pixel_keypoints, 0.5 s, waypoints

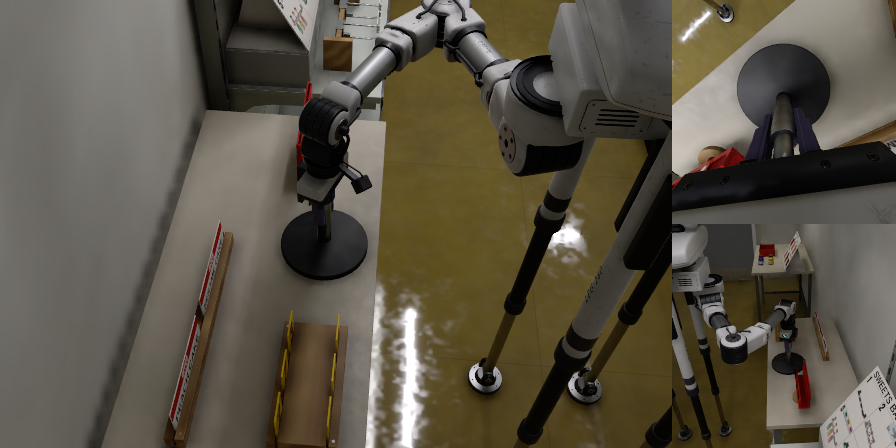R -23 -22 1301, -1 64 77, -43 69 -58, 26. Base. Camera 1845, 1 -64 -77

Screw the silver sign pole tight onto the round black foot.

R487412501497480490477480511 B500500500
